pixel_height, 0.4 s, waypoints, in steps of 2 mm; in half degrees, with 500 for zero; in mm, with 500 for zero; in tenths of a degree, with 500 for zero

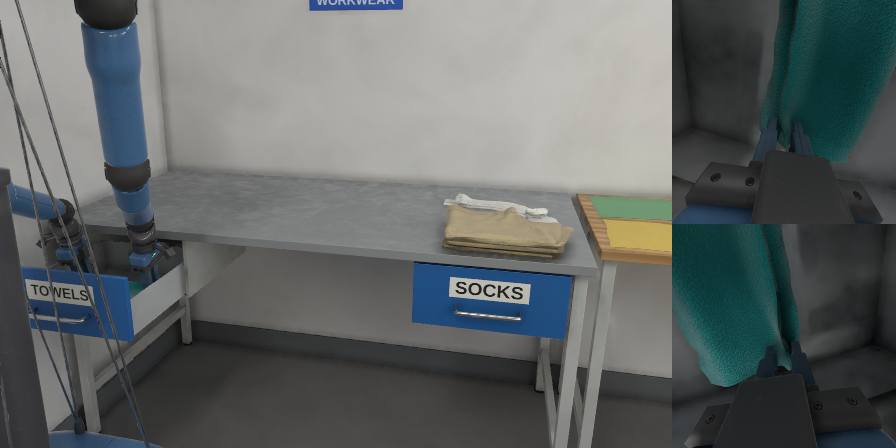R -536 689 1639, -1 97 22, 25 -21 94, 22. L -745 690 1689, 13 97 19, -25 21 -95, 22. Base. Camera 1319, 0 30 96, 100 0 0

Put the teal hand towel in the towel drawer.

R151283315510500497500 L086276315510501498500 B500500500
